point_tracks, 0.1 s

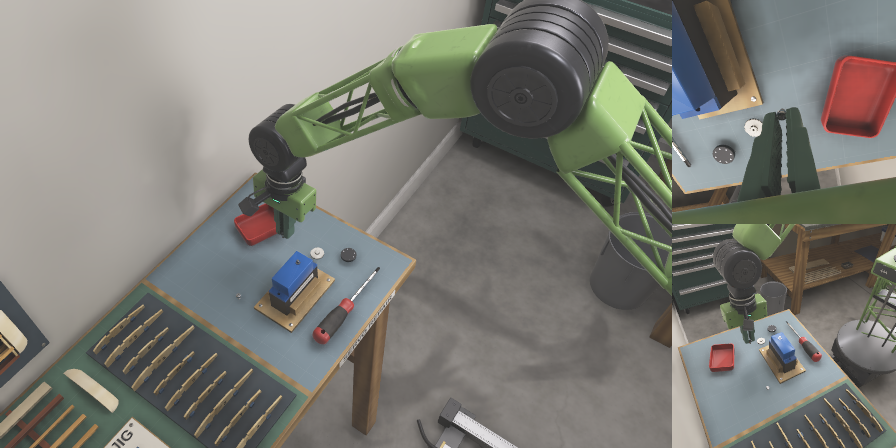R -99 21 1211, -5 68 73, -82 -45 36, 8. Base. Camera 1886, -1 -62 -79
0: (283.6, 189.4, 1.124)
1: (289.9, 236.9, 1.206)
2: (278.8, 230.5, 1.216)
base: (0.000, 0.000, 0.000)

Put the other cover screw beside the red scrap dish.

0: (282.2, 199.8, 1.157)
1: (286.8, 244.3, 1.241)
2: (278.9, 239.8, 1.248)
